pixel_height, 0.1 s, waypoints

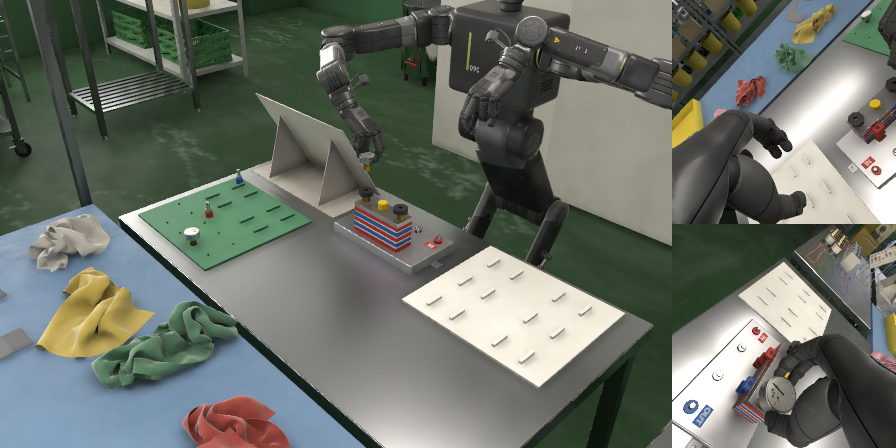R 68 738 1545, -1 100 0, 73 0 -68, 34, tips 15 22 124, 24 71 125, 5 70 125, -10 42 56, -22 42 51. L 324 582 1375, 0 100 1, 86 0 50, 46, tips 15 -16 124, 24 -77 125, 6 -78 125, -10 -40 66, -22 -39 59. Base. Camera 968, -1 52 85, 100 2 0

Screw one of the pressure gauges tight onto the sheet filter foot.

R396164215500454500486t502525492i498485496m500488496r500500500l500500500 L480124386500500500499t500501500i501499500m499499500r500500500l500499500 B500500500
